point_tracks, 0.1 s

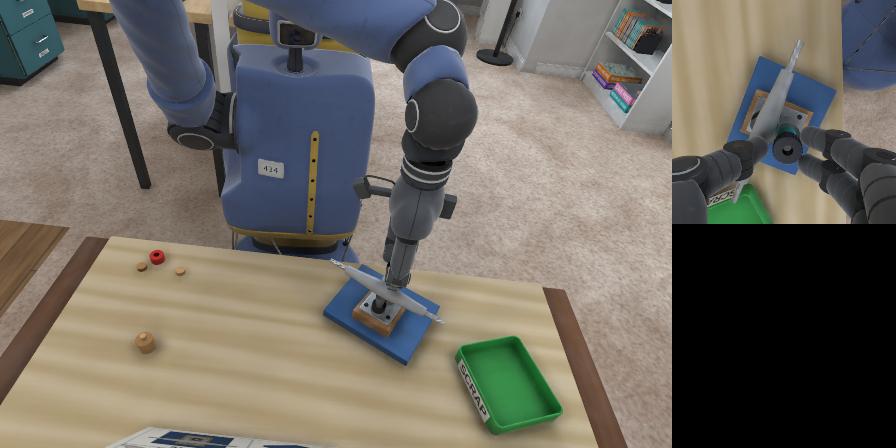R 95 66 652, -9 71 70, 23 -67 71, 30, tips 0 -27 176, 15 25 178, -15 25 178. Camera 625, 8 -72 -69
0: (412.7, 208.4, 0.568)
1: (394.0, 277.3, 0.634)
2: (398.2, 253.8, 0.669)
3: (0.000, -0.027, 0.176)
4: (0.015, 0.025, 0.178)
5: (-0.015, 0.025, 0.178)

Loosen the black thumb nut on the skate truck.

0: (412.2, 208.0, 0.568)
1: (386.2, 273.8, 0.637)
2: (404.5, 256.5, 0.666)
3: (0.000, -0.026, 0.177)
